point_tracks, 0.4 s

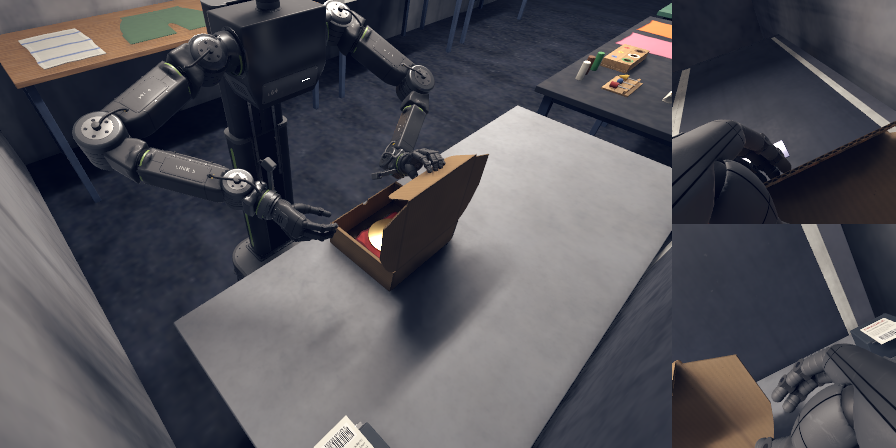R -15 -6 788, 89 5 45, 29 69 -67, 30, tips 13 18 105, 20 61 105, 5 61 106, -8 34 55, -18 32 50. L 214 -106 869, 30 73 -62, -6 66 75, 48, tips 13 -10 104, 17 -69 105, 4 -71 106, -10 -73 102, -23 -71 92. Base. Camera 796, 1 -70 -71
0: (273.1, 216.9, 0.734)
1: (324.7, 212.3, 0.804)
2: (331.3, 228.3, 0.771)
3: (0.013, 0.018, 0.105)
4: (0.020, 0.061, 0.105)
5: (0.005, 0.061, 0.106)
6: (-0.008, 0.034, 0.055)
7: (-0.018, 0.032, 0.050)
10: (405.0, 146.8, 0.943)
11: (423.1, 188.2, 0.894)
12: (430.1, 166.4, 0.844)
13: (0.013, -0.010, 0.104)
14: (0.017, -0.069, 0.105)
15: (0.004, -0.071, 0.106)
16: (-0.010, -0.073, 0.102)
17: (-0.023, -0.071, 0.092)
base: (0.000, 0.000, 0.000)

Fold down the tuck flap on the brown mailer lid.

0: (273.4, 217.2, 0.734)
1: (325.0, 212.6, 0.804)
2: (331.7, 228.5, 0.771)
6: (-0.009, 0.034, 0.055)
7: (-0.018, 0.032, 0.049)
10: (406.2, 150.3, 0.946)
11: (424.0, 191.8, 0.898)
12: (431.2, 171.4, 0.848)
14: (0.017, -0.068, 0.105)
15: (0.004, -0.066, 0.104)
16: (-0.011, -0.066, 0.102)
17: (-0.023, -0.070, 0.092)
